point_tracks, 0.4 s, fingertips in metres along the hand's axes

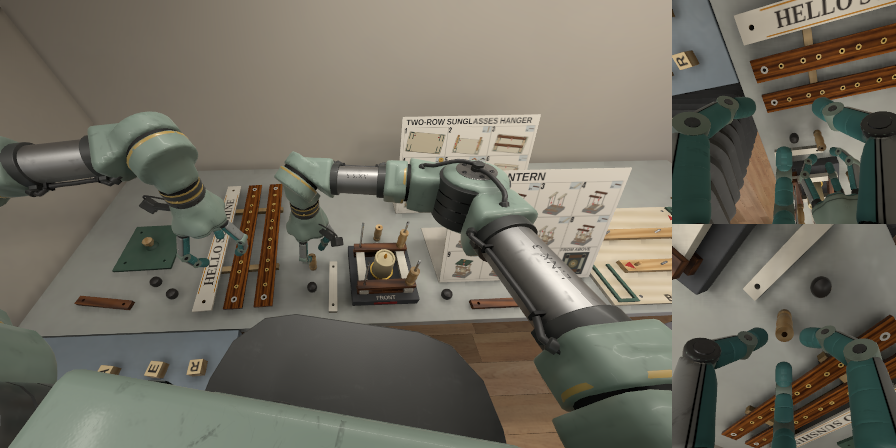R -64 65 635, 0 63 77, -95 25 -20, 36, tips 0 -26 147, 22 13 147, -22 13 147. L -241 51 515, 0 64 77, -36 -72 59, 61, tips 0 38 147, 33 -19 147, -33 -19 146. Base. Head 8 50. Camera 1429, 0 -63 -77
0: (305.8, 217.8, 0.542)
1: (320.5, 245.2, 0.641)
2: (299.6, 250.9, 0.630)
3 thumb: (0.000, -0.026, 0.147)
4 index: (0.022, 0.013, 0.147)
5 middle: (-0.022, 0.013, 0.147)
10: (194.4, 207.8, 0.423)
11: (218.1, 232.9, 0.539)
12: (221.3, 262.9, 0.491)
13 thumb: (0.000, 0.038, 0.147)
14 index: (0.033, -0.019, 0.147)
15 middle: (-0.033, -0.019, 0.146)
base: (0.000, 0.000, 0.000)
head: (0.142, 0.880)

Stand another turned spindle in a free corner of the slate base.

0: (306.5, 229.1, 0.573)
1: (320.3, 253.7, 0.671)
2: (300.2, 259.3, 0.660)
4 index: (0.023, 0.013, 0.147)
5 middle: (-0.023, 0.013, 0.147)
10: (194.4, 207.9, 0.423)
11: (218.1, 232.9, 0.539)
12: (221.3, 262.8, 0.491)
13 thumb: (0.000, 0.038, 0.146)
15 middle: (-0.033, -0.020, 0.146)
